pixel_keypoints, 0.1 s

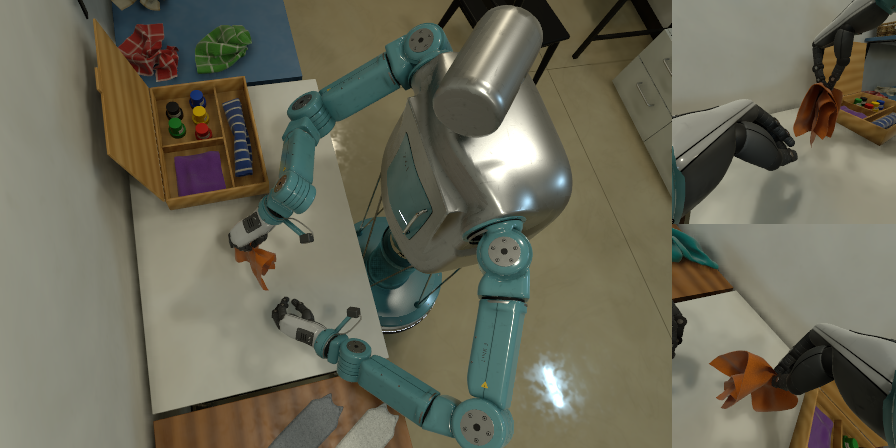R -198 52 1103, -12 36 92, -93 29 -23, 0, tips 12 36 125, 18 50 125, 5 52 125. L -108 188 1136, -24 -40 88, 96 3 28, 5, tips 15 -37 124, 21 -56 126, 4 -57 125. Base. Camera 1275, 12 -36 -92

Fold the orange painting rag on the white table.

R411505500t506522492i502488495m500494497 L459660495457608492444610490t500500500i500500500m500500500 B500500500
